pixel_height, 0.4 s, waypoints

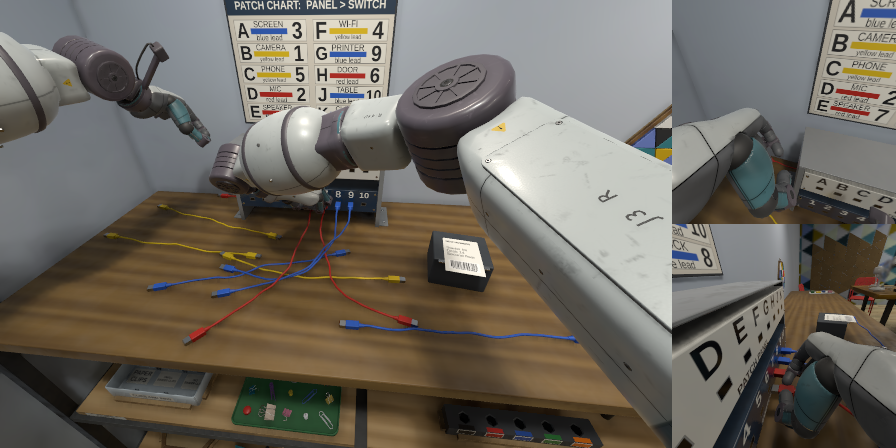R -64 389 657, 16 82 54, 98 -7 -20, 1, tips 23 42 134, 27 71 137, 9 56 78. L -324 210 691, 51 83 24, 42 1 -91, 14, tips 24 -34 133, 26 -82 135, 9 -54 93. Base. Head -5 34. Camera 462, 0 56 83, 100 0 0

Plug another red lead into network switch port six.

R312207072501501501499t503514493i503486491m500500500 L207140251500500500499t500500500i499500499m500500499 B500500500 E500500
